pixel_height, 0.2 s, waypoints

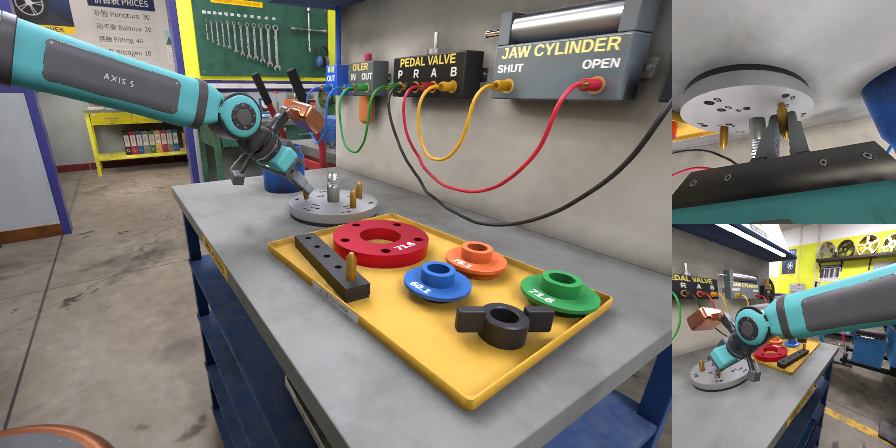R -71 207 808, 55 72 42, -61 0 79, 13. Camera 262, 0 34 94, 100 0 0

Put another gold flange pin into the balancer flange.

R305192040499499501488
